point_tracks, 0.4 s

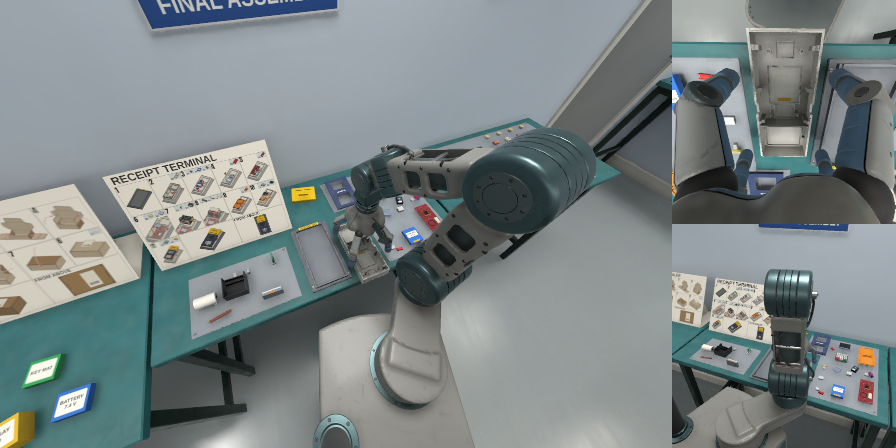R 78 48 728, 0 59 81, -93 -30 22, 151, tips 0 -85 158, 85 0 157, 0 85 157, -85 0 157. Base. Camera 676, 0 -59 -81
0: (364.1, 214.4, 0.631)
1: (387.2, 247.1, 0.709)
2: (334.7, 230.0, 0.746)
3: (0.000, -0.085, 0.158)
4: (0.085, 0.000, 0.157)
5: (0.000, 0.085, 0.157)
6: (-0.085, 0.000, 0.157)
base: (0.000, 0.000, 0.000)

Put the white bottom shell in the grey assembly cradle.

0: (364.3, 216.2, 0.635)
1: (387.2, 248.6, 0.713)
2: (335.0, 231.6, 0.750)
4: (0.084, 0.000, 0.158)
5: (0.000, 0.084, 0.158)
6: (-0.084, 0.000, 0.158)
